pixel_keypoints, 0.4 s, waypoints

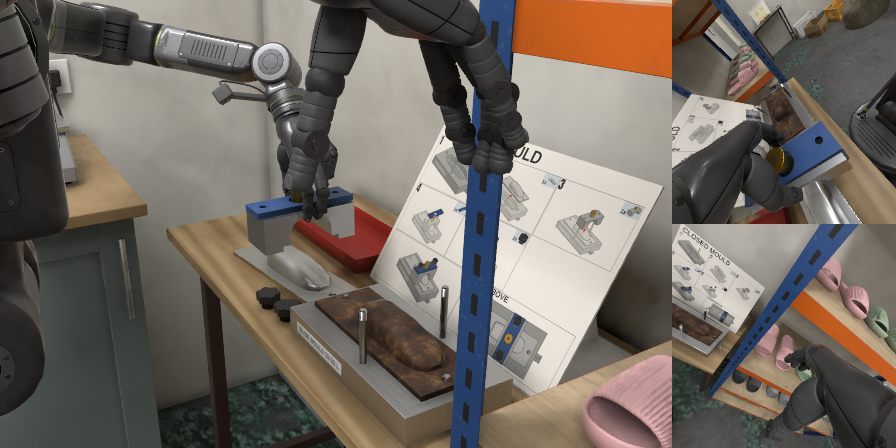R 34 -39 416, 1 93 37, 92 -15 37, 96, tips 15 -12 123, 21 106 124, 4 106 125, -13 107 122, -28 104 102. L -55 -31 1079, 1 93 37, -49 -31 81, 63, tips 15 -8 125, 24 -86 126, 6 -86 125, -10 -43 56, -22 -41 51. Base. Camera 524, -1 -93 -37

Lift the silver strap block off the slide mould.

R557112500 L422351612418443600434460616t505448484i498527496m499526493r500500500l501501501 B500500500
